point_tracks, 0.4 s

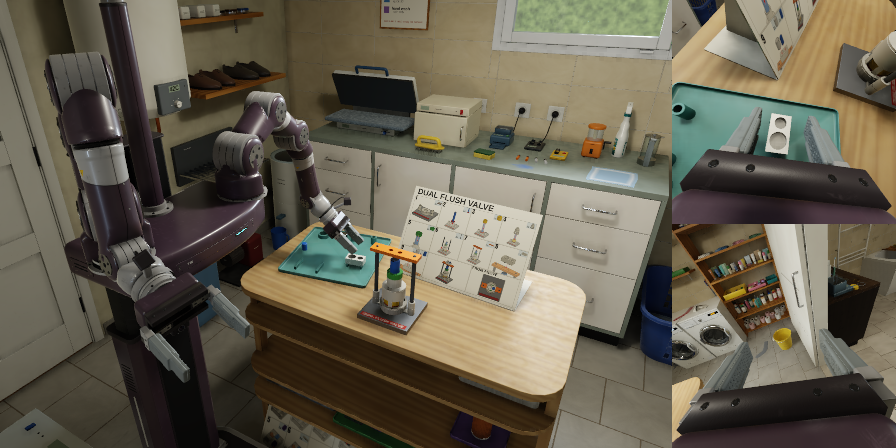R -174 175 693, 73 54 -41, -66 43 -61, 94. L 69 72 1679, 68 72 8, -36 43 -83, 60. Base. Camera 1746, -1 -89 -45
0: (162.5, 295.5, 0.742)
1: (243.6, 324.2, 0.728)
2: (177.8, 371.5, 0.658)
10: (331.0, 218.7, 1.670)
11: (351.1, 249.5, 1.646)
12: (358.7, 238.7, 1.713)
base: (0.000, 0.000, 0.000)

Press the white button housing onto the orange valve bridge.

0: (162.6, 295.4, 0.742)
1: (243.6, 324.1, 0.728)
2: (177.9, 371.3, 0.659)
10: (331.6, 227.8, 1.687)
11: (351.5, 258.5, 1.663)
12: (358.9, 247.4, 1.729)
